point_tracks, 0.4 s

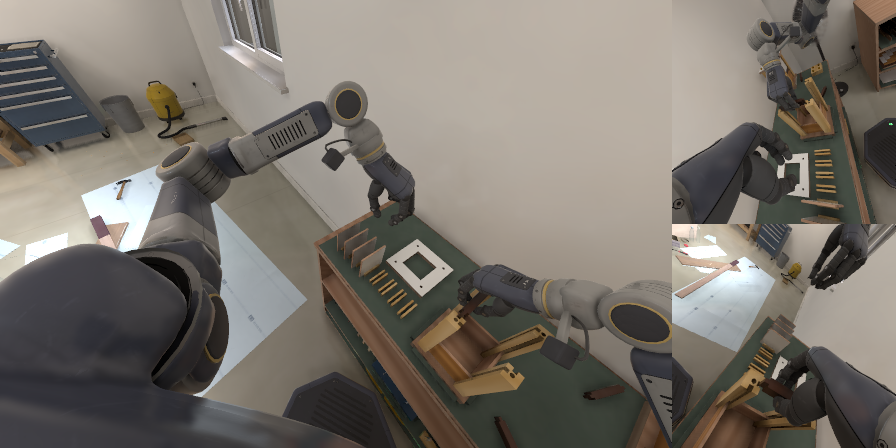R 288 170 473, -1 64 77, -56 -64 53, 11, tips 14 33 124, 23 59 125, 6 60 125, -10 43 56, -22 42 51. L 110 -18 496, 0 65 76, -89 -34 29, 20, tips 15 -29 124, 23 -64 125, 6 -64 125, -10 -41 66, -22 -39 60. Base. Camera 753, 0 -65 -76
0: (504.6, 277.8, 0.381)
1: (477.7, 309.6, 0.465)
2: (464.7, 297.4, 0.481)
3: (0.014, 0.033, 0.124)
4: (0.023, 0.059, 0.125)
5: (0.006, 0.060, 0.125)
6: (-0.010, 0.043, 0.056)
7: (-0.022, 0.042, 0.051)
10: (395.9, 169.8, 0.405)
11: (376.3, 211.8, 0.502)
12: (393.5, 217.7, 0.490)
13: (0.015, -0.029, 0.124)
14: (0.023, -0.064, 0.125)
15: (0.006, -0.064, 0.125)
16: (-0.010, -0.041, 0.066)
17: (-0.022, -0.039, 0.060)
base: (0.000, 0.000, 0.000)

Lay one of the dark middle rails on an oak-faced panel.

0: (500.4, 280.4, 0.389)
1: (472.7, 309.3, 0.476)
2: (464.5, 301.5, 0.486)
3: (0.016, 0.048, 0.119)
4: (0.023, 0.052, 0.123)
5: (0.005, 0.053, 0.122)
6: (-0.011, 0.042, 0.056)
7: (-0.021, 0.042, 0.051)
10: (395.9, 169.7, 0.405)
11: (376.2, 211.7, 0.502)
12: (393.5, 217.7, 0.490)
17: (-0.021, -0.039, 0.060)
